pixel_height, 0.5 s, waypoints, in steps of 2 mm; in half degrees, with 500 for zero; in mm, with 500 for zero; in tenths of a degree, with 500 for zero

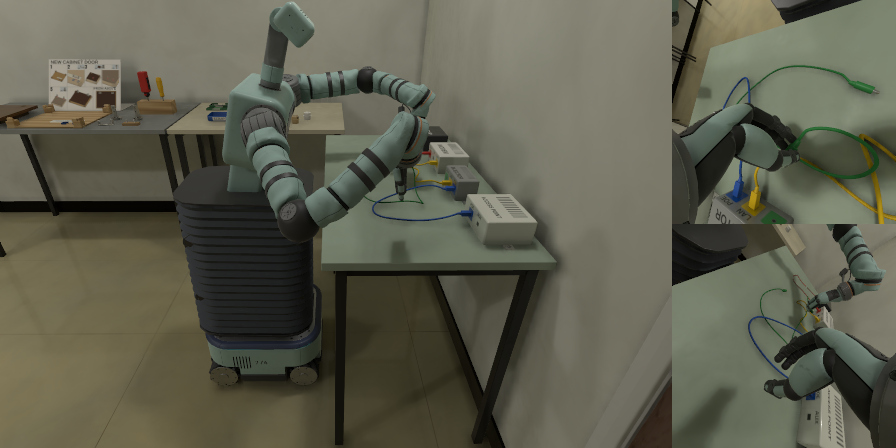R 164 403 864, 10 100 -1, 13 0 99, 26, tips 13 20 105, 20 58 105, 5 59 106. L 250 457 1239, 24 92 31, 55 -39 74, 7, tips 12 -29 105, 20 -49 105, 5 -49 106. Base. Camera 1343, 0 50 87, 100 0 0

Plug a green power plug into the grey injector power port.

R400191470500500500501t500500500i500500500m500500500 L423164442464438512493t499492498i499502500m500505498 B500500500
